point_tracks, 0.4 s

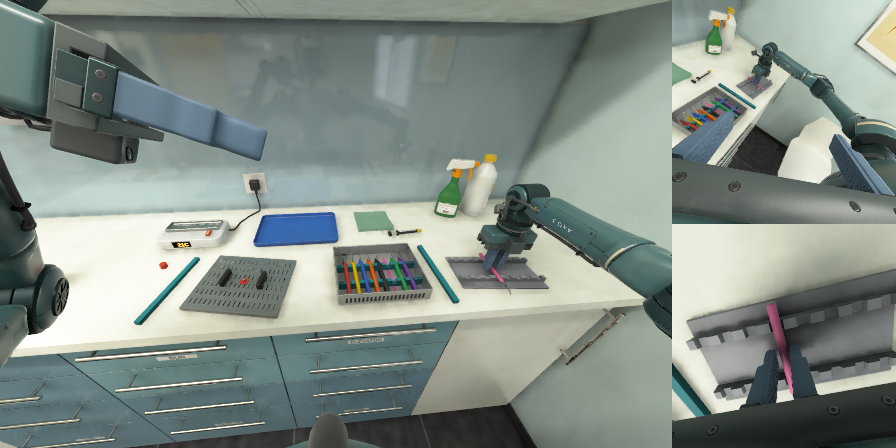R 433 114 623, 0 83 55, 100 1 -1, 15. L -80 -71 200, 88 22 42, 36 27 -89, 110. Base. Head -1 34. Camera 469, 0 -83 -55
0: (509.1, 228.5, 0.557)
1: (484.3, 263.9, 0.623)
2: (496.9, 264.0, 0.623)
10: (56.2, 76.9, 0.150)
11: (244.5, 138.4, 0.142)
12: (245.1, 145.4, 0.258)
base: (0.000, 0.000, 0.000)
head: (-0.026, 0.587)

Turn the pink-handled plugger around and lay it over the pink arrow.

0: (508.2, 230.4, 0.560)
1: (483.6, 265.3, 0.626)
2: (496.2, 265.4, 0.626)
10: (55.8, 76.8, 0.149)
11: (244.3, 138.3, 0.142)
12: (245.0, 145.4, 0.258)
head: (-0.023, 0.585)
